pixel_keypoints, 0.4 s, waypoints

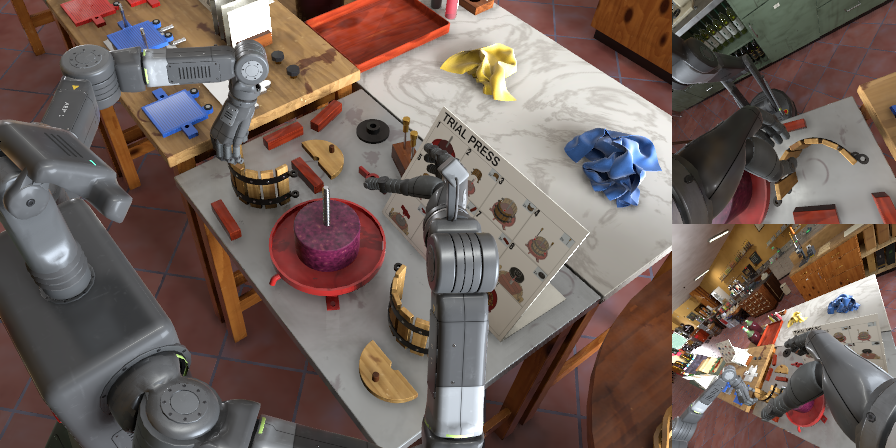R 95 -80 902, -64 -35 68, 76 -42 50, 96, tips 15 -12 123, 21 106 124, 4 106 125, -13 107 122, -28 104 102. L -224 -177 1428, 12 39 91, 64 -74 23, 30, tips 15 -24 124, 21 -69 125, 4 -70 125, -12 -70 122, -28 -72 109. Base. Camera 1185, 0 -63 -78

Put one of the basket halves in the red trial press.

R632454500 L388375540411403537394429536t500500500i500501501m500499500r500499500
